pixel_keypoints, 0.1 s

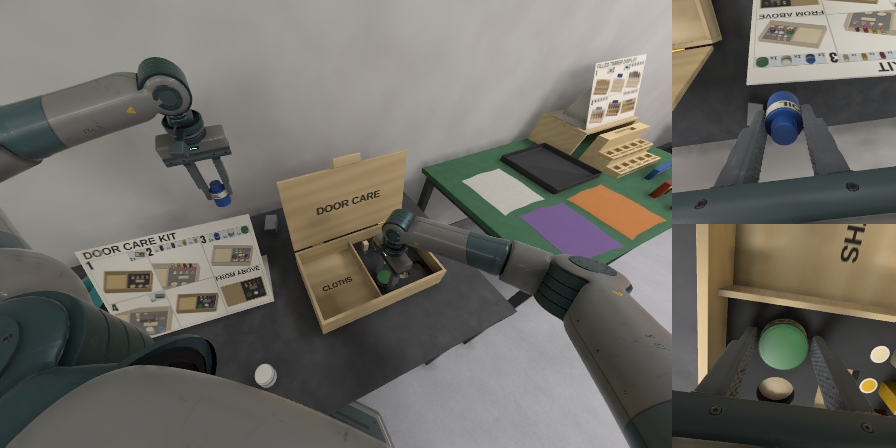R 161 179 796, 0 67 74, -40 -68 62, 62. L -303 -84 617, -5 57 82, -92 29 -26, 39. Base. Head 22 48. Camera 752, 0 -67 -75

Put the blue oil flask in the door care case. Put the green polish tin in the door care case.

R553547496 L363394500373453501392446498 B500500500 E500500
